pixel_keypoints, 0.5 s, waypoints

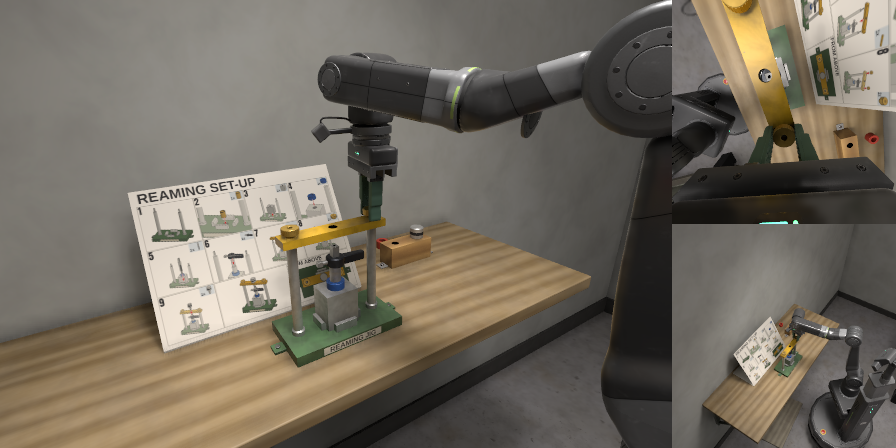R 63 -24 667, 3 94 35, -31 -32 90, 29. Base. Camera 435, -4 -94 -35

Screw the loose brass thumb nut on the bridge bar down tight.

R534381500531482523538477477 B500500500
